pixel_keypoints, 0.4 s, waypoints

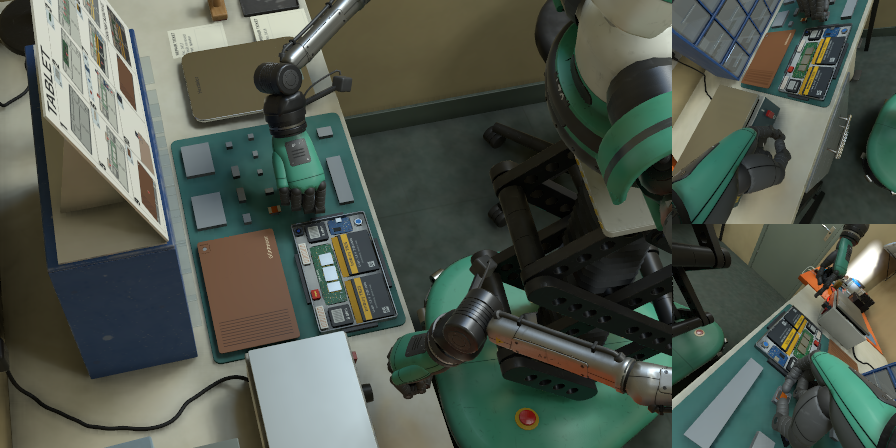R -44 -36 1691, -1 58 82, 33 77 -54, 0, tips 18 35 107, 19 57 108, 6 43 74, -10 40 66, -22 39 60. L 135 222 1434, 29 64 71, 90 8 -44, 0, tips 32 -78 94, 29 -110 121, 5 -41 64, -10 -38 59, -22 -37 55. Base. Camera 1370, 1 -58 -82

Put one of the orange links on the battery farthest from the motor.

R472397499471459498474470500t501504497i501496497m500500497r500500496l502500496 L574662500t500500500i500499500m500500500r500501500l501500500 B500500500
